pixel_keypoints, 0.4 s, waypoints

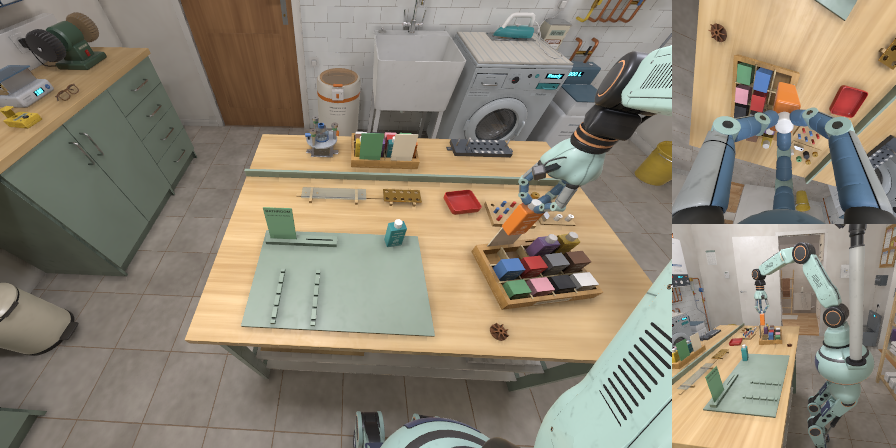R 441 -47 581, 0 62 78, 13 -78 62, 16, tips 0 -16 145, 14 8 146, -14 8 145. Base. Camera 683, 0 -62 -78

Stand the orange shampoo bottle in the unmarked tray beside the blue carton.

R711456645682512632680502614t500508496i489494495m511494494 B500500500
